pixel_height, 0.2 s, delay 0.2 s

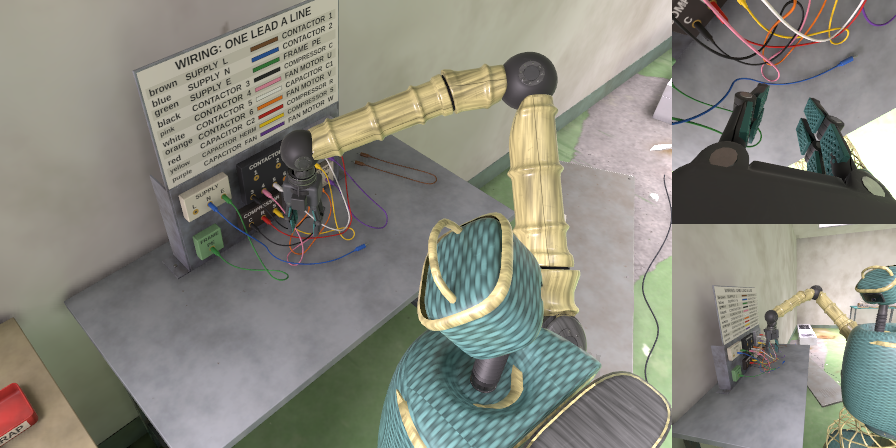R -77 1017 994, 0 100 5, 98 1 -20, 49. Base. Camera 1193, 0 72 70, 100 0 0

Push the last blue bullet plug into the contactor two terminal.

R344226117498570500500 B500500500
